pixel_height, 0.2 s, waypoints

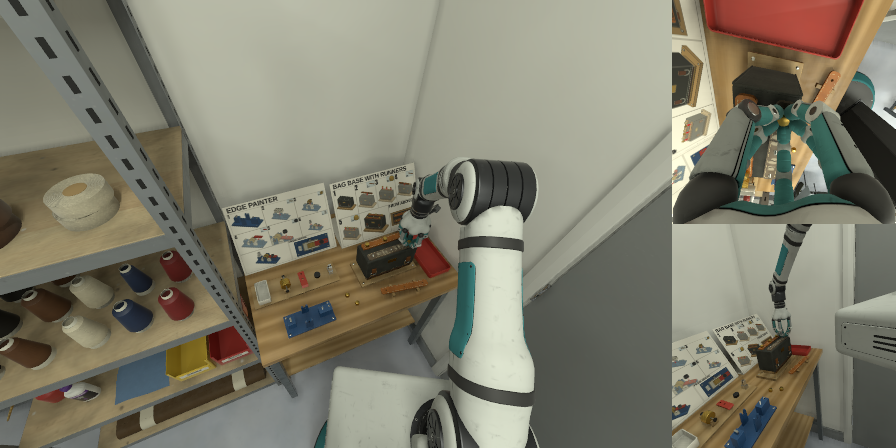R 276 785 617, 0 100 0, -36 0 -93, 13, tips 0 -15 146, 14 -4 146, 9 12 146, -9 12 146, -14 -4 147. Base. Camera 953, 0 75 67, 100 0 0

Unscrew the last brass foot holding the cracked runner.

R409240167500547500503t500499500i501500500m501502500r499501500l499500500 B500500500
